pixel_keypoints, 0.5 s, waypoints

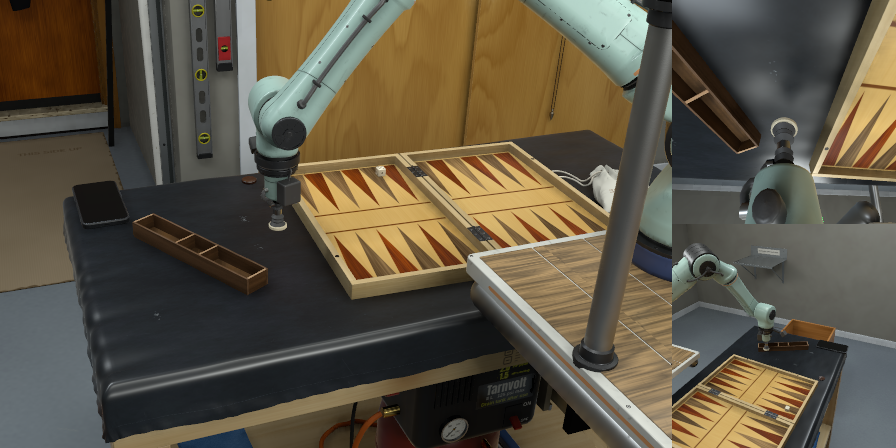R -93 3 1304, -3 89 46, 78 -27 56, 0. Camera 670, 3 -89 -46

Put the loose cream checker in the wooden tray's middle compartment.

R369389492
